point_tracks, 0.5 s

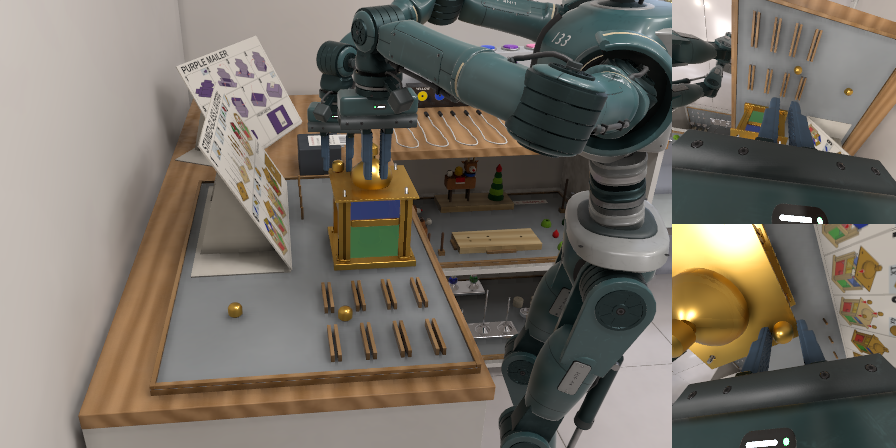R 3 -120 1284, 0 89 46, -99 -5 10, 34. L 60 -82 977, 1 89 46, -100 5 -8, 13. Base. Camera 665, -1 -89 -46
0: (336.5, 104.8, 1.229)
1: (350.1, 163.7, 1.281)
2: (323.4, 162.7, 1.287)
10: (376.5, 91.7, 0.921)
11: (363.8, 169.7, 0.975)
12: (385.2, 168.8, 0.978)
base: (0.000, 0.000, 0.000)

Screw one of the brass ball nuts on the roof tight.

0: (336.8, 105.4, 1.228)
1: (344.4, 159.6, 1.303)
2: (329.3, 168.1, 1.264)
10: (376.5, 91.7, 0.921)
11: (363.9, 169.7, 0.975)
12: (385.2, 168.8, 0.978)
